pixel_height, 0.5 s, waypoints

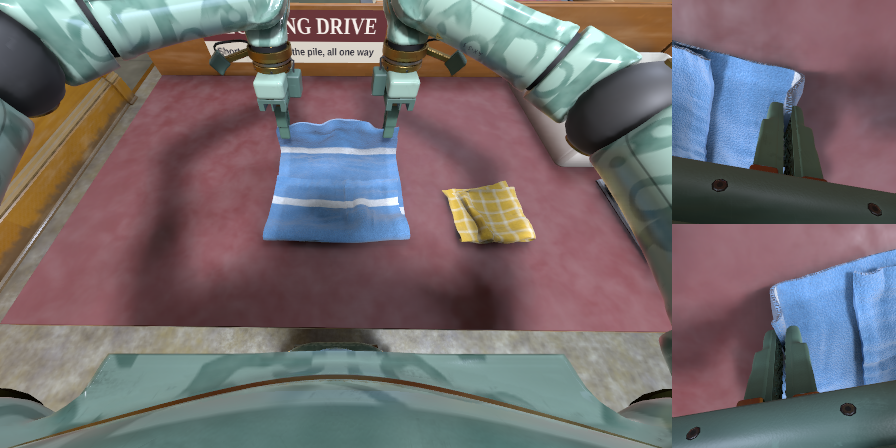R 110 327 400, 1 100 -9, -2 -9 -100, 5. L -109 331 402, -1 99 -10, 3 10 99, 4. Base. Head 0 62. Camera 405, 0 88 47, 100 0 0

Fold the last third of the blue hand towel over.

R387129081499500500499 L284130077499500500501 B500500500
